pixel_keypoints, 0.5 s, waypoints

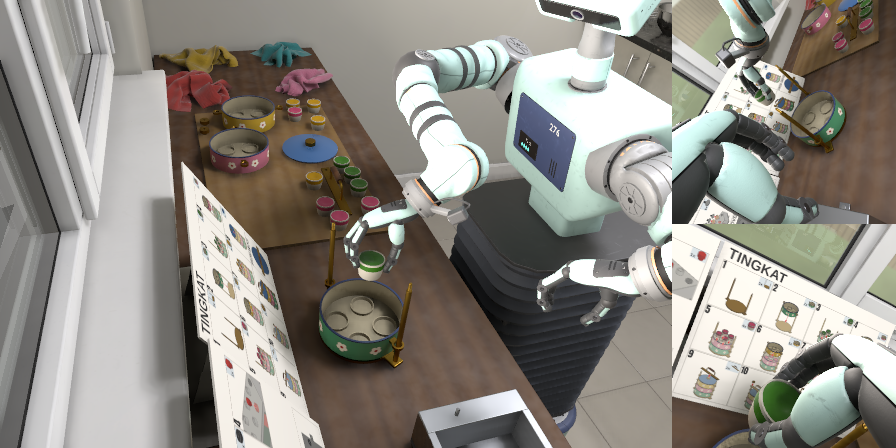R 56 63 845, -21 92 32, -98 -20 -5, 37, tips 13 13 105, 18 61 105, 3 64 105. L 318 117 719, -13 74 65, 86 42 -30, 38, tips 13 -14 104, 18 -65 105, 4 -65 105. Base. Camera 796, 5 -78 -62

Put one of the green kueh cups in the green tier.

R542539589538636583514628584t500511498i500494499m500495499 L770532501752641500707610501t500500500i500500500m500500500 B500500500
